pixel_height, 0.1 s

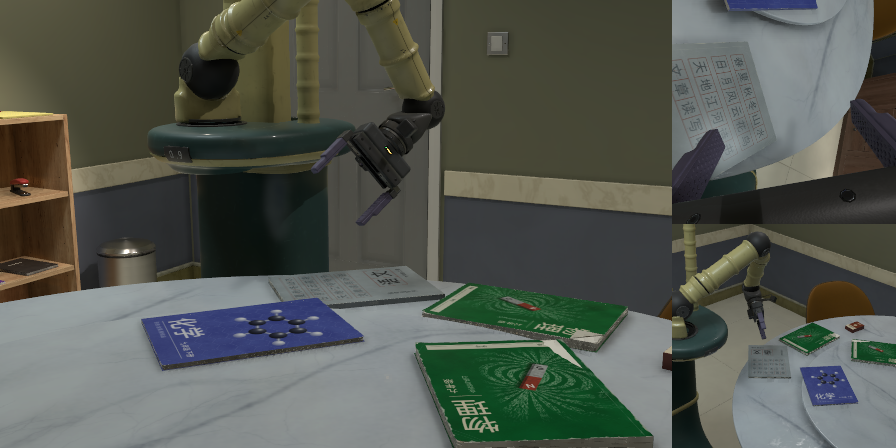R 7 226 1323, -66 60 -45, -62 -77 -11, 110. Camera 361, 0 21 98, 100 1 0

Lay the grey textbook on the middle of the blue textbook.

R362198119498489513500
